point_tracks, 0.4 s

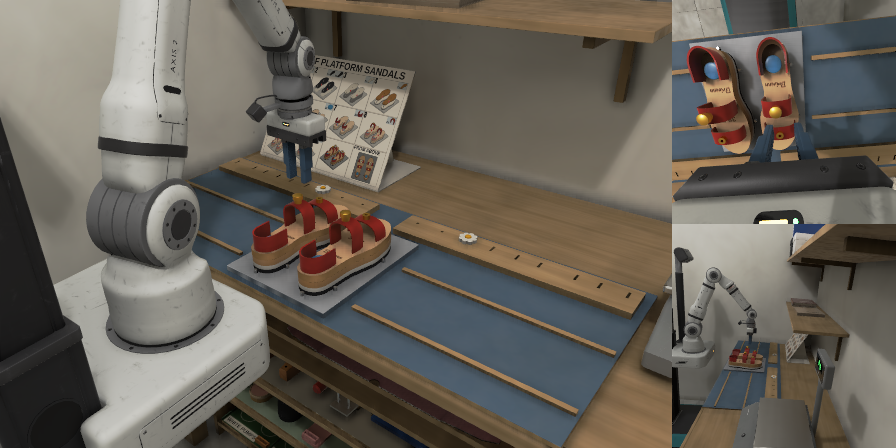R -72 -97 1149, 3 88 48, -75 -29 59, 28. Base. Camera 1390, -3 -88 -48
0: (293.8, 112.7, 1.092)
1: (306.9, 175.9, 1.135)
2: (289.0, 169.8, 1.164)
base: (0.000, 0.000, 0.000)

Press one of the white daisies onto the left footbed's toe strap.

0: (304.8, 118.0, 1.187)
1: (319.9, 177.2, 1.224)
2: (296.5, 169.4, 1.264)
